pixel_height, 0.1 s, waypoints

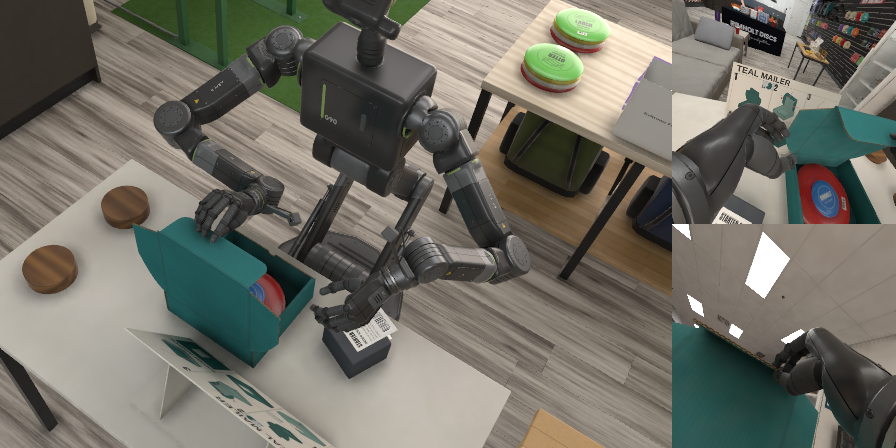R -148 1067 803, -55 16 -82, -9 -99 -13, 0, tips 17 37 124, 26 50 124, 5 51 124, -13 50 121, -27 52 108. L 84 1101 683, -78 57 27, 33 0 95, 30, tips 15 -25 124, 21 -69 125, 4 -69 125, -13 -70 122, -28 -72 109. Base. Camera 1378, 8 78 62, 99 -10 0

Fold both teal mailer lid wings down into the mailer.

R211238303502500499500t501529486i493488494m500493497r501496498l500500501 L321300277500501500501t500500500i500500500m500500500r500499500l500500500 B500500500
